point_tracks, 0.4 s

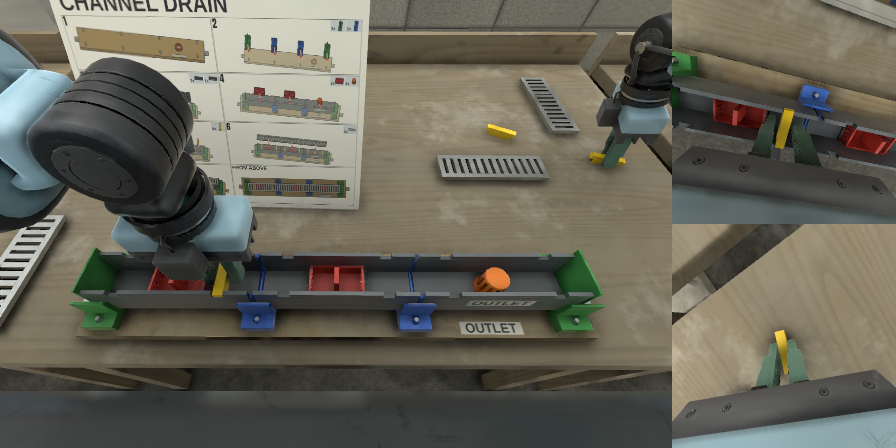R 515 -126 565, 24 61 75, -35 78 -52, 11. L -138 60 367, 0 57 82, 100 0 0, 24. Base. Head 0 56. Camera 415, 0 -56 -83
0: (641.9, 97.2, 0.475)
1: (607.3, 151.0, 0.573)
2: (609.5, 161.9, 0.557)
10: (180.1, 213.7, 0.268)
11: (239.9, 271.7, 0.367)
12: (203.9, 271.7, 0.367)
base: (0.000, 0.000, 0.000)
head: (0.000, 0.978)

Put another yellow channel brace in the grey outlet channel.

0: (648.9, 91.4, 0.449)
1: (612.5, 150.5, 0.545)
2: (613.2, 160.2, 0.531)
10: (144.5, 196.3, 0.246)
11: (218.2, 263.0, 0.345)
12: (180.3, 261.6, 0.346)
head: (-0.003, 0.978)
